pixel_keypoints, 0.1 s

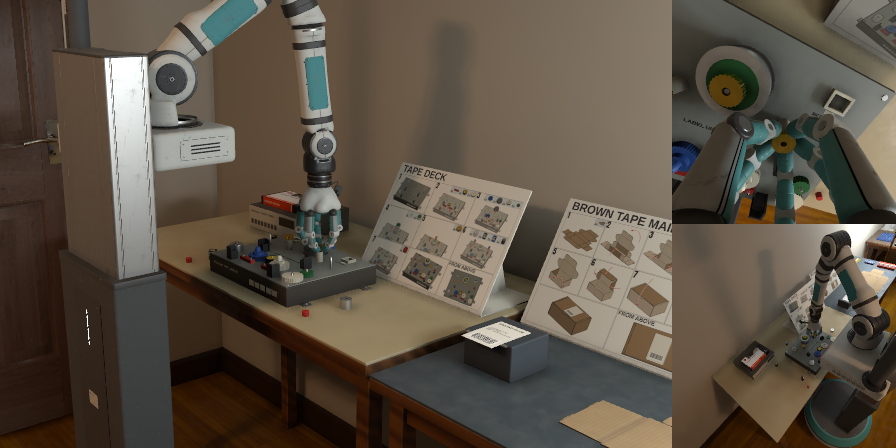R -40 51 2063, 0 97 26, 16 26 -95, 19, tips 0 -18 146, 17 -5 146, 11 14 146, -9 15 146, -17 -5 146. Base. Camera 1484, 0 -96 -26

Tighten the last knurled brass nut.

R483459500485527496481531504t500509496i488502494m492491494r506488493l512504493 B500500500
